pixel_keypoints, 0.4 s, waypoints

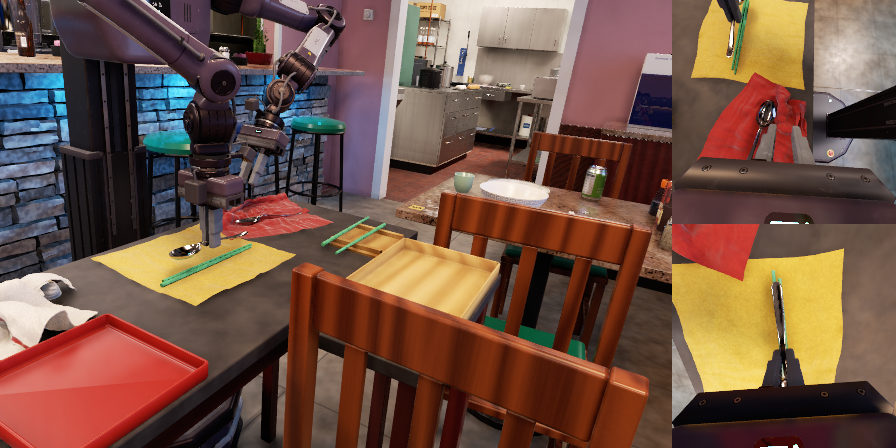R -222 28 868, -7 94 33, 86 22 -46, 6. L -200 -104 1115, -32 94 -13, -86 -23 46, 21. Base. Camera 379, 8 -94 -33

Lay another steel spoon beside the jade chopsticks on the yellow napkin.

R374435505371529503380533506 L430360499405429500419434500 B500500500
